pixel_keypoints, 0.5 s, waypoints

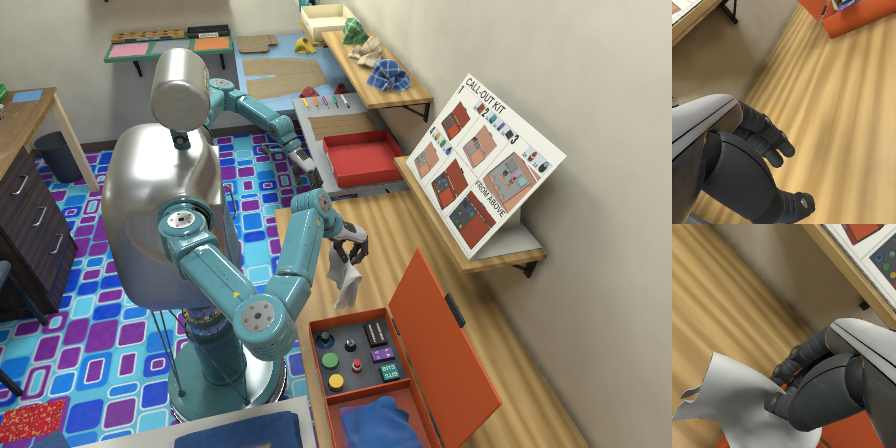R 29 87 1055, -7 76 65, 95 -13 27, 0, tips 16 42 123, 23 57 125, 4 56 124. L -100 -123 1451, 4 83 56, -83 -29 48, 39, tips 15 -20 124, 21 -74 125, 4 -74 126. Base. Camera 1012, 0 -75 -66

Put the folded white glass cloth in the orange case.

R518538422508594428516592428t502522490i497483493m500492497 L465391501461436500475442501t500500500i500500500m500500500 B500500500
